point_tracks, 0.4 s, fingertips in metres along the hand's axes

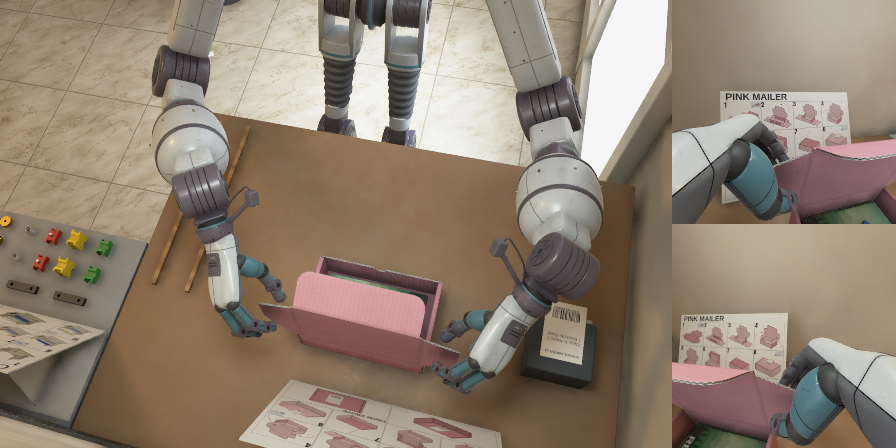R -118 157 1157, 61 53 59, -32 84 -43, 38, tips 22 29 153, 30 87 154, 6 88 154. L 191 222 1094, -52 30 80, 22 -85 47, 38, tips 21 -29 153, 30 -87 154, 6 -87 155. Base. Camera 2087, -8 -43 -90
0: (223.4, 277.3, 1.087)
1: (276.1, 294.6, 1.170)
2: (264.5, 323.3, 1.145)
3 thumb: (0.022, 0.029, 0.153)
4 index: (0.030, 0.087, 0.154)
5 middle: (0.006, 0.088, 0.154)
10: (495.8, 340.6, 0.998)
11: (447.8, 335.6, 1.107)
12: (443.0, 367.3, 1.080)
13 thumb: (0.021, -0.029, 0.153)
14 index: (0.030, -0.087, 0.154)
15 middle: (0.006, -0.087, 0.155)
base: (0.000, 0.000, 0.000)

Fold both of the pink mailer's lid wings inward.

0: (223.2, 276.9, 1.085)
1: (275.9, 294.2, 1.168)
2: (264.3, 323.0, 1.143)
3 thumb: (0.022, 0.028, 0.153)
10: (495.8, 340.4, 0.998)
11: (447.8, 335.4, 1.107)
12: (443.0, 367.1, 1.080)
13 thumb: (0.022, -0.029, 0.153)
